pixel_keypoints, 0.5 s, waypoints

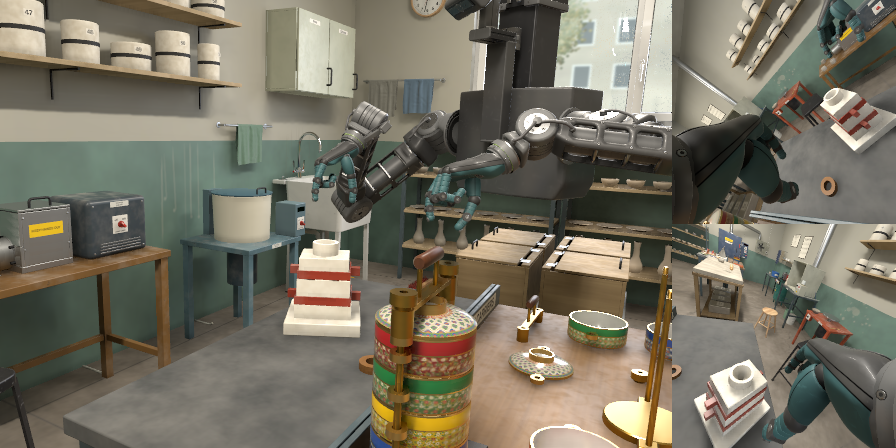R -5 -64 1236, 1 100 -6, -90 -2 -43, 55, tips 15 -1 124, 15 94 126, 7 44 74, -10 40 66. L 199 -9 966, -31 95 -4, 95 31 0, 24, tips 15 -20 125, 15 -73 125, 6 -44 74, -10 -40 66. Base. Camera 424, 3 -98 -18

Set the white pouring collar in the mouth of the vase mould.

R499378524514453525483451523t500500500i500501500m500500499r500500500 L627399500618496500597487500t500500500i500500500m500500500r500500499 B500500500
